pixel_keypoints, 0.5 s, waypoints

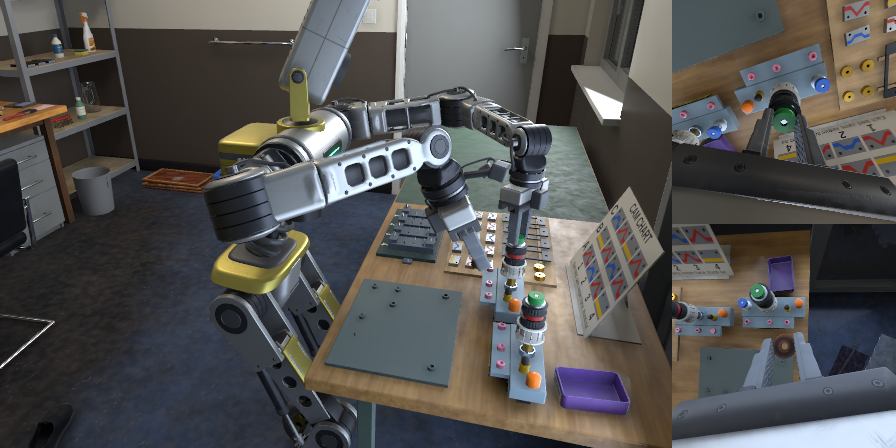R 233 54 867, 48 80 35, -5 43 -90, 25. L 387 25 1139, 2 90 43, 73 -30 61, 27. Base. Camera 703, -2 -90 -43

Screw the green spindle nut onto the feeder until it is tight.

R612457500640540494644555506 L687437500689511500670521499 B500500500
